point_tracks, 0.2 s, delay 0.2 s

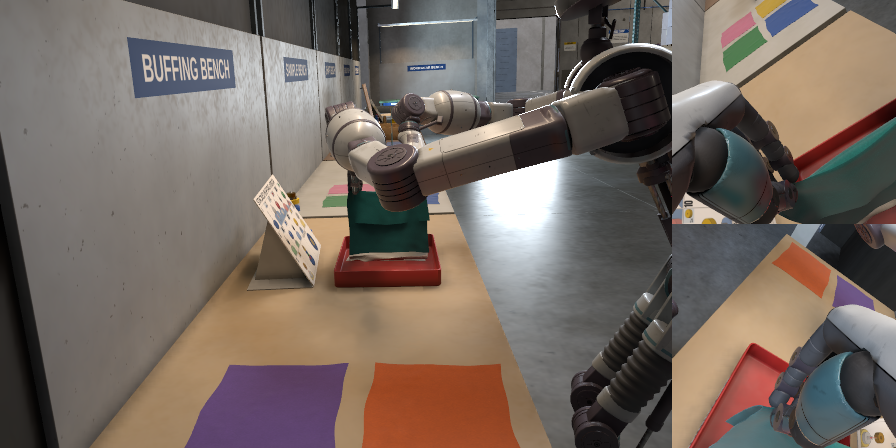R 249 -115 1821, 6 97 25, -10 25 -96, 0, tips 21 51 152, 30 67 154, 6 65 153. L 60 -110 1839, 5 97 25, -10 25 -96, 0, tips 22 -51 151, 30 -69 154, 6 -66 152. Base. Camera 586, -5 -97 -24
0: (416.0, 145.9, 1.792)
1: (417.0, 184.7, 1.831)
2: (417.2, 185.9, 1.812)
3: (0.021, 0.051, 0.152)
4: (0.030, 0.067, 0.154)
5: (0.006, 0.065, 0.153)
10: (353.0, 148.0, 1.810)
11: (354.4, 187.6, 1.830)
12: (354.8, 186.4, 1.849)
13: (0.022, -0.051, 0.151)
14: (0.030, -0.069, 0.154)
15: (0.006, -0.066, 0.152)
base: (0.000, 0.000, 0.000)

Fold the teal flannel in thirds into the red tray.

0: (415.3, 147.5, 1.794)
1: (416.3, 186.3, 1.833)
2: (416.5, 187.6, 1.814)
3: (0.023, 0.065, 0.147)
4: (0.029, 0.057, 0.150)
5: (0.006, 0.064, 0.152)
10: (352.7, 149.6, 1.813)
11: (354.1, 189.1, 1.833)
12: (354.5, 187.9, 1.852)
13: (0.023, -0.064, 0.147)
14: (0.029, -0.060, 0.151)
